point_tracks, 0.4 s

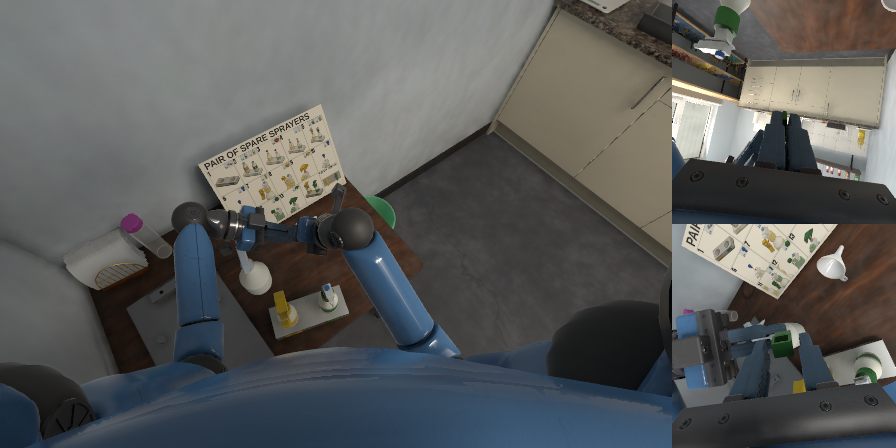R -81 24 748, -48 7 87, 87 17 47, 35. L -111 27 785, 86 16 48, -11 -86 49, 7. Base. Camera 990, 0 -47 -88
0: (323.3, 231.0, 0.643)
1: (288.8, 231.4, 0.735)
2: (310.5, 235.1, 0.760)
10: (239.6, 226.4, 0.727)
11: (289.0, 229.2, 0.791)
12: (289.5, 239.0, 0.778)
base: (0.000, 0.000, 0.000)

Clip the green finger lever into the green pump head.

0: (323.4, 231.0, 0.643)
1: (294.1, 232.3, 0.741)
2: (305.6, 234.2, 0.754)
10: (239.7, 226.4, 0.727)
11: (288.9, 226.6, 0.795)
12: (289.6, 241.8, 0.774)
